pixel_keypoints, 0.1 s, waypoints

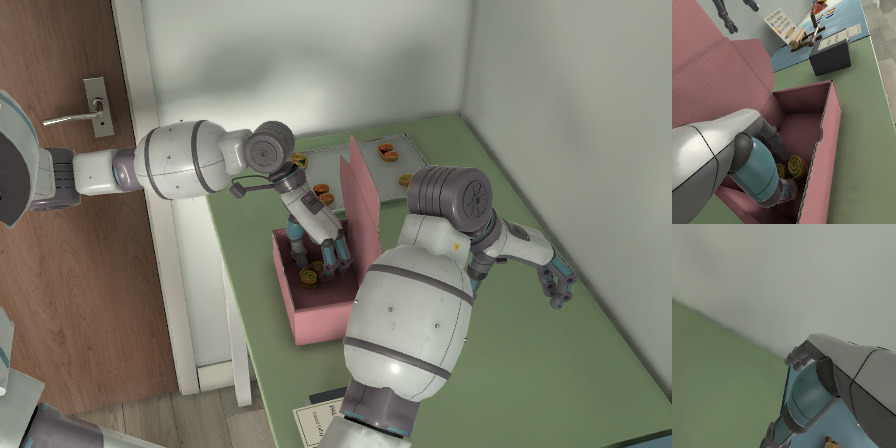R 253 108 1255, -1 76 65, 98 -12 15, 119, tips 21 -14 152, 30 130 154, 6 130 155. L -38 82 1637, 0 77 64, -83 -36 43, 35, tips 22 -28 153, 30 -83 154, 5 -85 155. Base. Camera 1154, 1 -77 -64

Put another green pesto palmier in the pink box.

R681517500 L478491500465552502494572498t500507500i500492500m500492500 B500500500
